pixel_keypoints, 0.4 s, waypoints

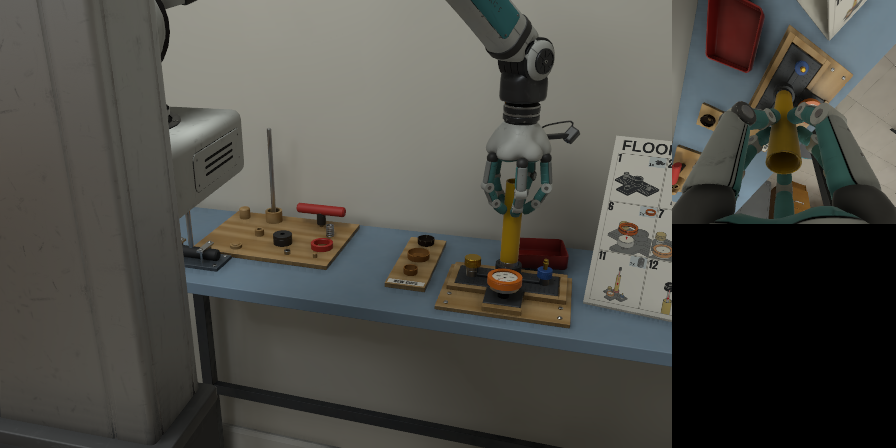R 309 -33 1197, 2 92 38, -65 30 -69, 25, tips 0 -21 146, 20 -7 146, 12 17 146, -11 17 146, -20 -5 146. Base. Camera 1356, -2 -92 -38

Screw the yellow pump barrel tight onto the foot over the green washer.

R681369500678463503671476495t500499500i501500500m501500500r500501500l499500500 B500501500
